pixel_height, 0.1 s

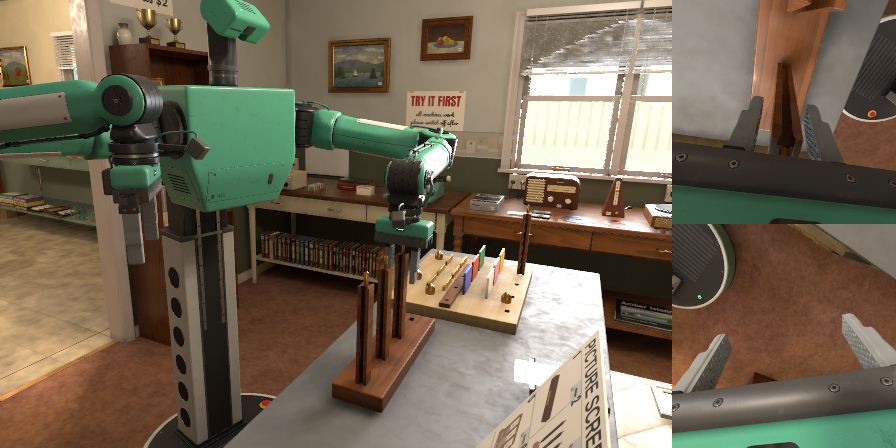R -288 207 671, 0 100 0, 20 0 -98, 110. L 142 350 920, -1 100 0, -89 -1 45, 40. Base. Camera 527, 0 25 97, 100 -1 0

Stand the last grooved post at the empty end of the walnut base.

R143242320 L400274178500500500500 B500500500
